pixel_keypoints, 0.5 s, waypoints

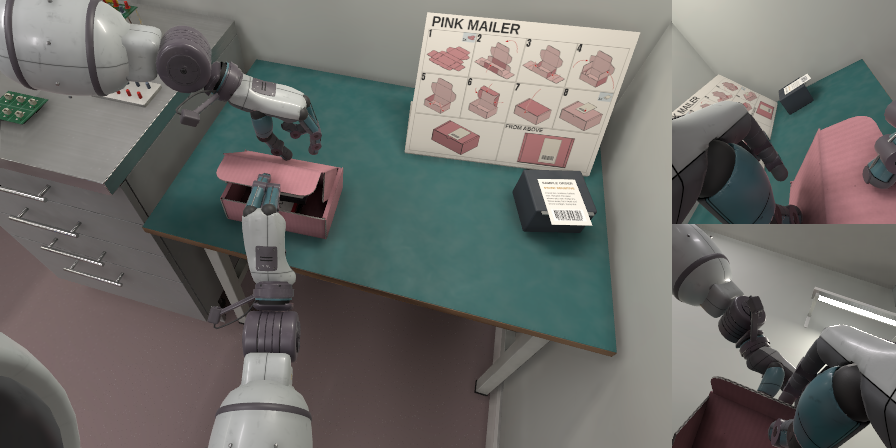R -122 -58 762, -2 -71 71, 4 -71 -71, 5, tips 22 41 153, 23 80 155, 9 54 82. L -72 -144 824, 25 55 80, -97 19 17, 17, tips 21 -32 153, 23 -85 154, 9 -54 93. Base. Camera 740, 0 -58 -82

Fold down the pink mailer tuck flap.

R427532530434477538433455534t500495501i499505499m500500510 L440316503452391503473384502t500501500i500500500m500500500 B500500500
